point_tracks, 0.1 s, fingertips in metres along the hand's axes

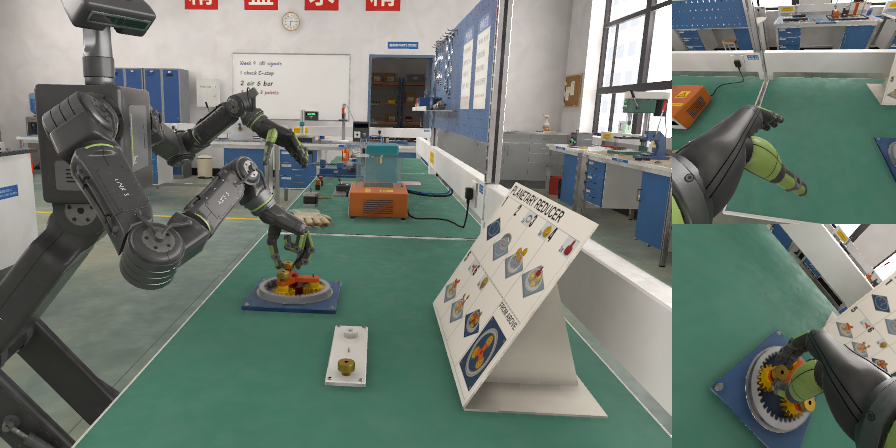R -104 84 1240, -2 98 21, 98 -3 22, 27, tips 13 25 125, 25 67 126, 5 67 125, -9 40 59, -22 40 54. L -143 -179 1597, 16 93 -34, -95 5 -32, 96, tips 15 12 123, 21 -106 124, 4 -106 125, -13 -107 122, -28 -104 102. Base. Camera 399, 2 -98 -20
0: (287.9, 207.6, 1.215)
1: (277.3, 261.7, 1.235)
2: (298.4, 260.8, 1.245)
3 thumb: (0.013, 0.025, 0.125)
4 index: (0.025, 0.067, 0.126)
5 middle: (0.005, 0.067, 0.125)
6 ring: (-0.009, 0.040, 0.059)
7 little: (-0.022, 0.040, 0.054)
10: (279.1, 123.3, 1.638)
11: (264.4, 160.3, 1.578)
12: (304.3, 159.6, 1.615)
13 thumb: (0.015, 0.012, 0.123)
14 index: (0.021, -0.106, 0.124)
15 middle: (0.004, -0.106, 0.125)
16 ring: (-0.013, -0.107, 0.122)
17 little: (-0.028, -0.104, 0.102)
base: (0.000, 0.000, 0.000)

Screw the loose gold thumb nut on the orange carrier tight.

0: (287.6, 207.5, 1.215)
1: (277.4, 263.1, 1.223)
2: (297.0, 259.6, 1.255)
3 thumb: (0.015, 0.023, 0.125)
4 index: (0.025, 0.070, 0.126)
5 middle: (0.006, 0.069, 0.126)
6 ring: (-0.009, 0.040, 0.063)
7 little: (-0.021, 0.038, 0.057)
10: (278.9, 123.1, 1.636)
11: (264.3, 160.2, 1.577)
12: (304.2, 159.5, 1.614)
